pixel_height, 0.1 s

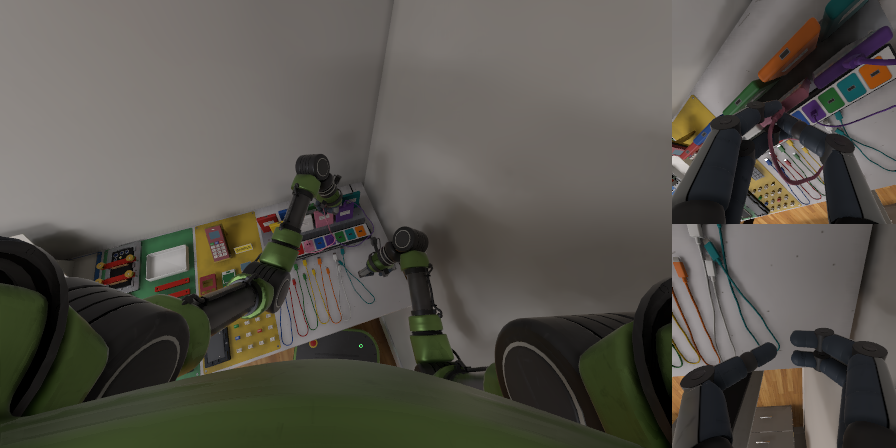R 139 850 257, 0 100 0, 95 0 31, 13, tips 0 -16 130, 12 15 131, -12 14 130. L -43 773 471, -17 97 16, 86 22 -46, 0, tips 0 1 140, 12 -11 147, -12 8 140. Base. Head 3 62. Camera 952, 0 88 47, 100 0 0

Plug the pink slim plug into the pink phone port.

R374272103500500500499t500500500i500500500m500500500 L323208184500500500501t500475482i500532482m500516489 B500500500 E500500
